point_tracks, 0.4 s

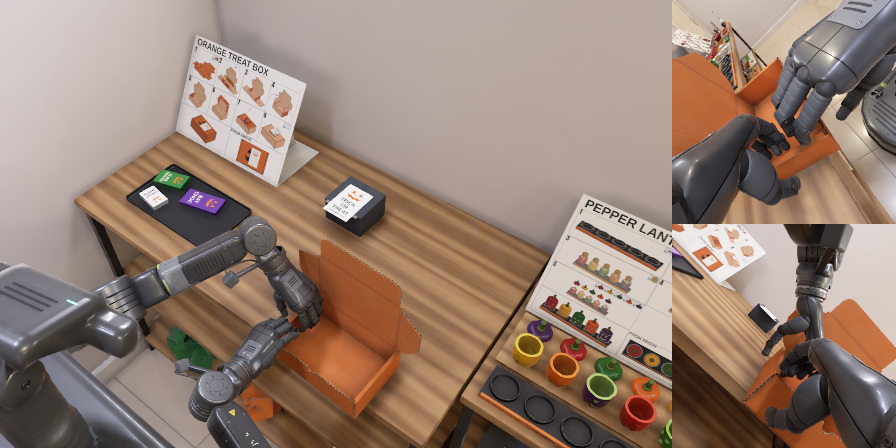R -127 257 1251, 38 25 89, 35 -93 11, 55, tips 15 12 124, 21 81 125, 4 82 125, -13 82 122, -27 85 109. L -93 209 1301, -3 65 76, -79 -49 38, 38, tips 15 -20 125, 21 -74 125, 4 -74 125, -13 -75 122, -28 -76 110. Base. Camera 1958, -1 -68 -74
0: (246.3, 340.2, 1.144)
1: (268.7, 361.2, 1.247)
2: (281.6, 327.7, 1.255)
3: (0.015, 0.012, 0.124)
4: (0.021, 0.081, 0.125)
5: (0.004, 0.082, 0.125)
6: (-0.013, 0.082, 0.122)
7: (-0.027, 0.085, 0.109)
10: (291.6, 287.3, 1.209)
11: (282.9, 310.7, 1.312)
12: (303.1, 325.2, 1.290)
13: (0.015, -0.020, 0.125)
14: (0.021, -0.074, 0.125)
15: (0.004, -0.074, 0.125)
16: (-0.013, -0.075, 0.122)
17: (-0.028, -0.076, 0.110)
base: (0.000, 0.000, 0.000)

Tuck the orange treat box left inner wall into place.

0: (248.7, 342.7, 1.155)
1: (271.5, 362.9, 1.256)
2: (282.0, 336.3, 1.266)
4: (0.021, 0.061, 0.123)
7: (-0.027, 0.084, 0.109)
10: (281.6, 275.2, 1.199)
11: (273.1, 300.4, 1.300)
12: (294.2, 314.0, 1.280)
14: (0.021, -0.073, 0.125)
15: (0.004, -0.073, 0.125)
17: (-0.028, -0.076, 0.109)
